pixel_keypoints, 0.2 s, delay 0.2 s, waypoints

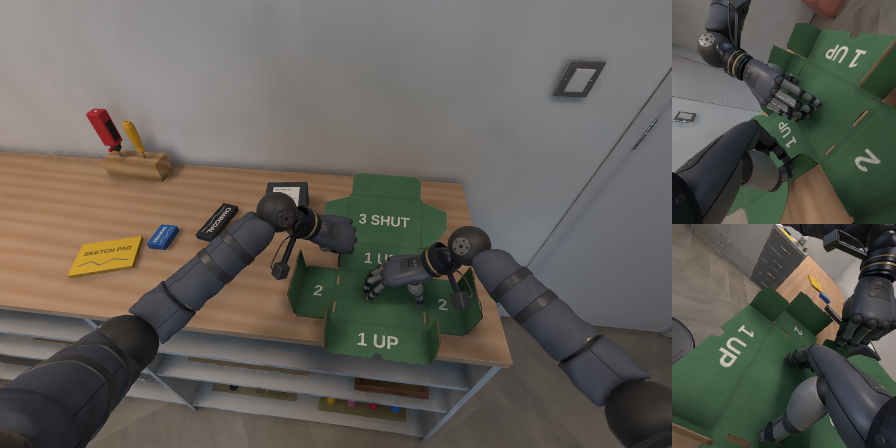R 130 171 688, -3 69 72, -99 -14 9, 96, tips 15 -10 123, 21 104 125, 4 102 126, -13 107 121, -28 104 102. L 10 62 714, 7 30 95, -99 -11 11, 0, tips 16 -38 124, 16 -53 125, 6 -45 63, -10 -42 56, -22 -42 51. Base. Camera 622, 0 -71 -70

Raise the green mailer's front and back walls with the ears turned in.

R564569516579621511531610513t500503501i500502500m499504500r500500500l501500500 L499513497498532499509533498t500503500i500497500m500501501r500500499l501501501 B500500500
